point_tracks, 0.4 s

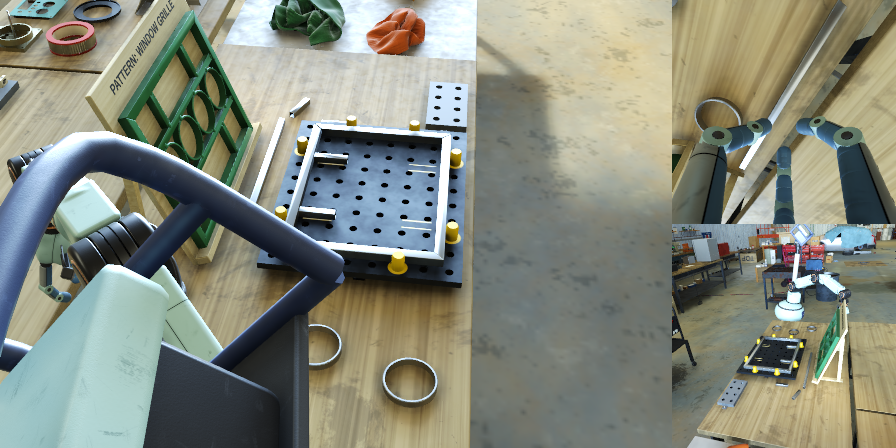R -455 110 1352, 1 75 66, -99 -9 12, 34, tips 0 -25 147, 21 12 146, -22 13 147. Base. Camera 1098, -1 -75 -67
0: (59.4, 235.2, 1.272)
1: (90.9, 286.9, 1.349)
2: (61.9, 283.9, 1.355)
3: (0.000, -0.025, 0.147)
4: (0.021, 0.012, 0.146)
5: (-0.022, 0.013, 0.147)
base: (0.000, 0.000, 0.000)

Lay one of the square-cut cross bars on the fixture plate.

0: (63.5, 243.3, 1.289)
1: (96.5, 294.2, 1.365)
2: (63.5, 290.7, 1.372)
3: (0.000, -0.029, 0.147)
4: (0.025, 0.014, 0.146)
5: (-0.025, 0.015, 0.147)
